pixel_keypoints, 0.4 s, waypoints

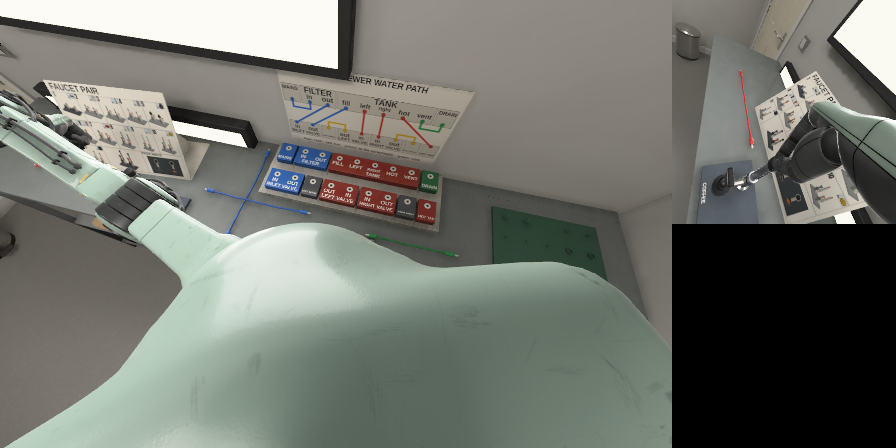R -732 -192 658, -1 41 91, -62 -72 31, 0, tips 19 47 148, 23 61 150, 8 52 84, -13 49 74. Base. Camera 1640, 0 -41 -91

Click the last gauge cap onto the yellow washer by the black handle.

R201349495252402495250396496t502511497i502491497m500501498r500501499
